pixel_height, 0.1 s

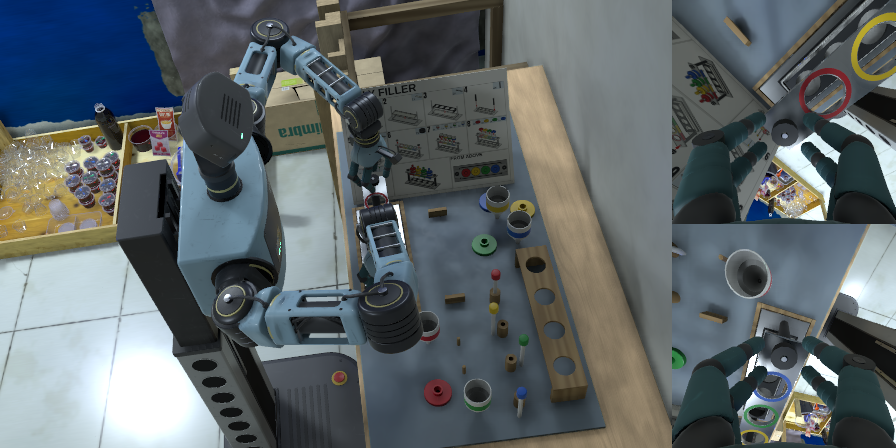R -87 1442 943, -1 100 0, -92 -1 -38, 38, tips 19 -27 131, 19 27 131, -19 27 131, -19 -27 131. L -111 1443 1252, -1 100 0, -63 0 -78, 38, tips 19 27 132, 19 -27 131, -19 -27 131, -19 27 131. Base. Camera 1601, -11 79 61, 99 14 0

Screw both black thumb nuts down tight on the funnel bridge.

R385282158500470500501t500500500i500501500m500500501r500500500 L369176157500471500501t500500500i500499500m500499500r500500500
